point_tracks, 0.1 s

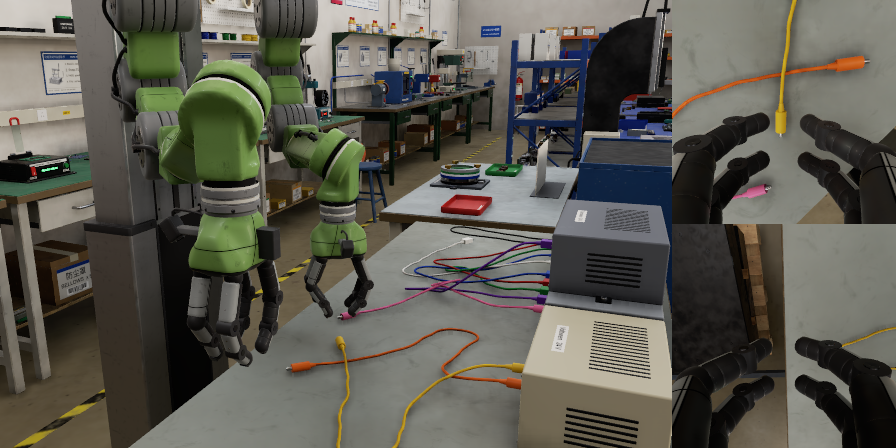R -106 130 682, 1 97 25, 41 -23 88, 18, tips 18 -17 147, 18 17 147, -18 17 147, -18 -17 147. L 5 138 1071, 1 97 25, -99 5 -15, 24, tips 18 20 147, 18 -20 147, -18 -20 147, -18 21 146. Base. Camera 487, -2 -97 -25
0: (232.0, 236.6, 0.652)
1: (228.1, 350.1, 0.665)
2: (247.2, 336.1, 0.699)
3: (0.018, -0.017, 0.147)
4: (0.018, 0.017, 0.147)
5: (-0.018, 0.017, 0.147)
6: (-0.018, -0.017, 0.147)
10: (337.0, 235.9, 1.041)
11: (325.0, 304.5, 1.067)
12: (350.6, 302.7, 1.074)
13: (0.018, 0.020, 0.147)
14: (0.018, -0.020, 0.147)
15: (-0.018, -0.020, 0.147)
16: (-0.018, 0.021, 0.146)
base: (0.000, 0.000, 0.000)

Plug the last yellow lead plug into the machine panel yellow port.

0: (232.0, 236.7, 0.652)
1: (228.0, 350.2, 0.665)
2: (247.1, 336.3, 0.698)
3: (0.019, -0.017, 0.147)
4: (0.018, 0.018, 0.147)
10: (337.6, 238.9, 1.040)
11: (325.5, 307.5, 1.067)
12: (351.1, 305.7, 1.073)
13: (0.018, 0.020, 0.146)
